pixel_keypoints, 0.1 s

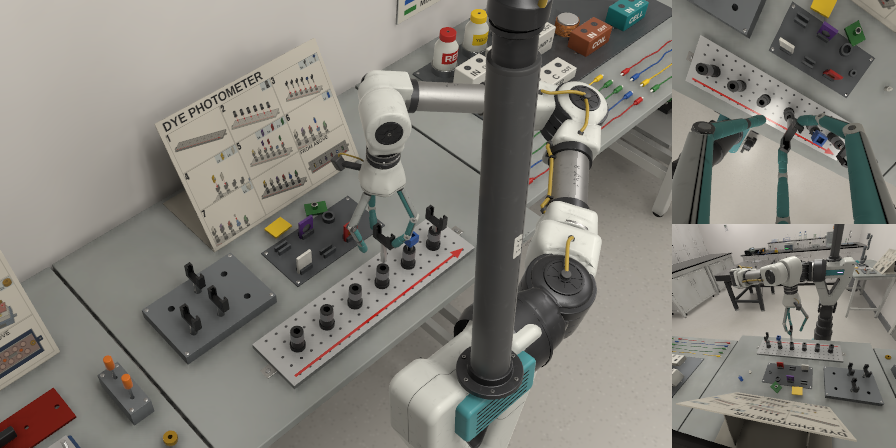R 82 25 1638, 0 68 74, 75 -49 45, 55, tips 0 -38 199, 28 14 200, -29 14 200. Base. Camera 1406, 0 -67 -75

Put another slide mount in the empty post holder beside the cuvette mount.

R544454504530534505553509501t500500500i492499499m508499499 B500500500
